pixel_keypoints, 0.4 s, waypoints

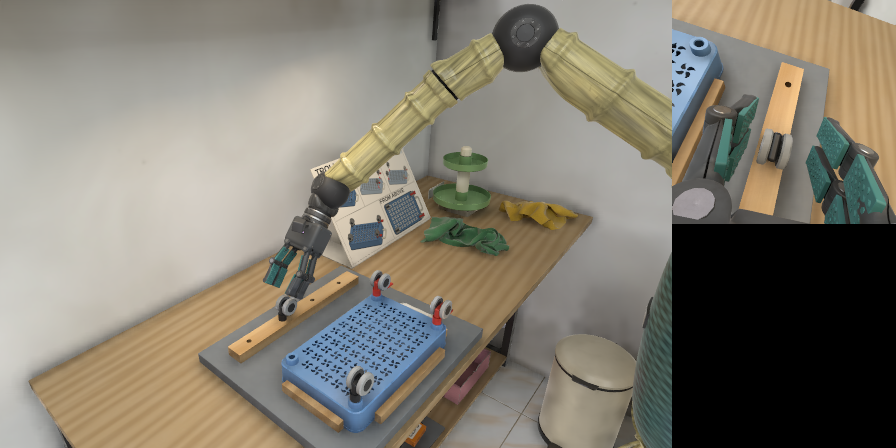R -111 131 999, -43 90 -11, -75 -28 60, 58. Camera 691, -2 -90 -44

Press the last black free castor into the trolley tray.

R473544522461626524440608519
